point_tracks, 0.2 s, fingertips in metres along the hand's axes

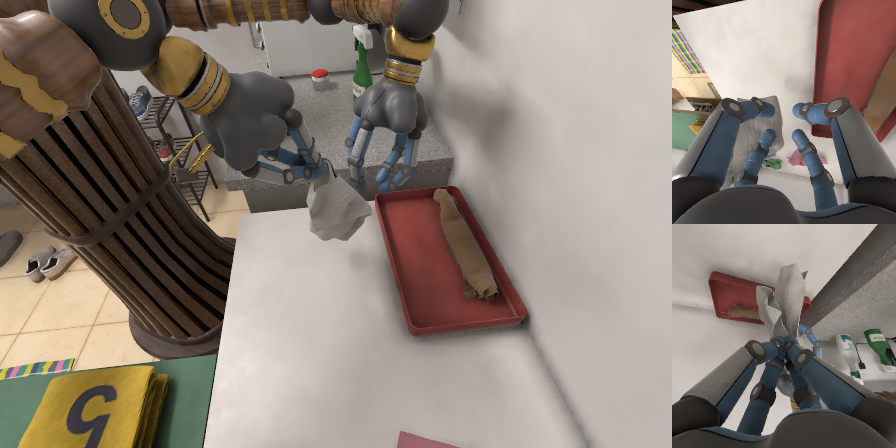R -40 -93 489, 54 30 79, 17 -95 25, 0, tips 0 -9 181, 9 1 183, 1 12 184, -10 -1 184. L 72 -90 612, -19 82 54, 68 -29 67, 42, tips 0 31 179, 31 0 179, 0 -31 179, -31 0 179. Base. Camera 1419, -5 -68 -74
0: (252.5, 121.9, 0.394)
1: (308.5, 170.0, 0.486)
2: (310.9, 158.2, 0.491)
3 thumb: (0.000, -0.009, 0.181)
4 index: (0.009, 0.001, 0.183)
5 middle: (0.001, 0.012, 0.184)
6 ring: (-0.010, -0.001, 0.184)
10: (388.5, 116.0, 0.547)
11: (380.6, 174.5, 0.633)
12: (361.7, 180.3, 0.591)
13 thumb: (0.000, 0.031, 0.179)
14 index: (0.031, 0.000, 0.179)
15 middle: (0.000, -0.031, 0.179)
16 ring: (-0.031, 0.000, 0.179)
base: (0.000, 0.000, 0.000)

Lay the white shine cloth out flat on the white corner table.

0: (251.9, 109.5, 0.381)
1: (307.1, 162.1, 0.475)
2: (309.2, 150.5, 0.480)
3 thumb: (0.000, 0.018, 0.164)
4 index: (-0.031, 0.000, 0.157)
5 middle: (0.000, -0.031, 0.158)
6 ring: (0.032, 0.000, 0.156)
10: (389.9, 109.2, 0.556)
11: (380.4, 169.2, 0.637)
12: (362.3, 173.3, 0.593)
16 ring: (-0.032, 0.000, 0.179)
